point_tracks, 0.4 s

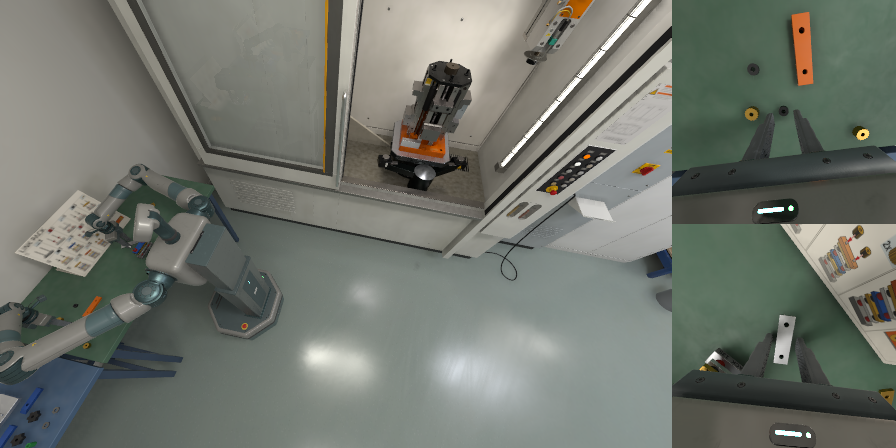R -1321 120 1538, -5 53 85, -45 -77 45, 44. L -1419 517 1256, -5 53 85, 98 19 -6, 37. Base. Camera 1460, 5 -52 -85
0: (113.9, 232.5, 1.436)
1: (128.0, 245.8, 1.524)
2: (127.3, 237.8, 1.553)
10: (39.3, 318.0, 1.154)
11: (67.1, 323.6, 1.254)
12: (57.2, 321.2, 1.257)
base: (0.000, 0.000, 0.000)

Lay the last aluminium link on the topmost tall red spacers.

0: (114.7, 232.9, 1.441)
1: (128.3, 244.4, 1.535)
2: (127.9, 240.0, 1.551)
10: (39.4, 317.9, 1.154)
11: (67.1, 323.6, 1.254)
12: (57.2, 321.2, 1.257)
